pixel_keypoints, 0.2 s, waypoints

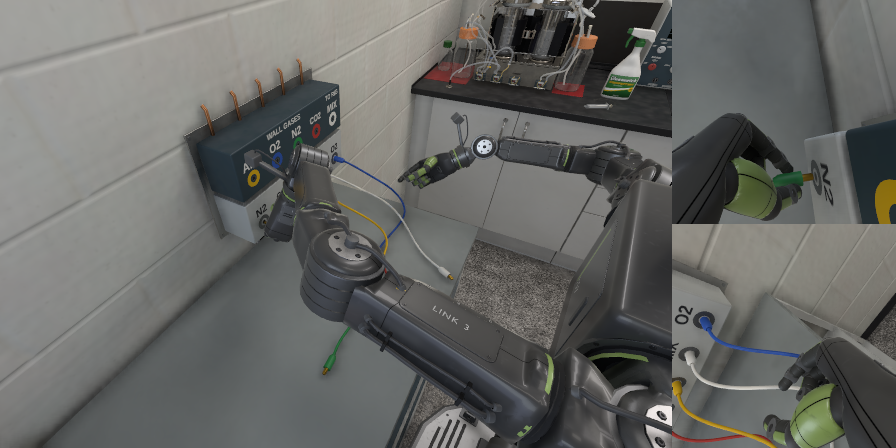R 200 -130 985, -83 50 -24, -30 -5 95, 17, tips 15 25 124, 15 69 125, 6 44 74, -10 40 66, -21 39 60. L -147 4 810, -28 11 95, 27 -94 19, 4, tips 15 -33 125, 16 -58 126, 7 -45 63, -10 -43 56, -22 -42 51. Base. Camera 694, -4 -75 -66

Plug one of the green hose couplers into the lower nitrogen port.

R600403500571430504566432496t500500500i500500500m500499500r500500500l500500500 L440491502436495501434504503t502483495i503516494m500500500r500500500l500500500 B500500500
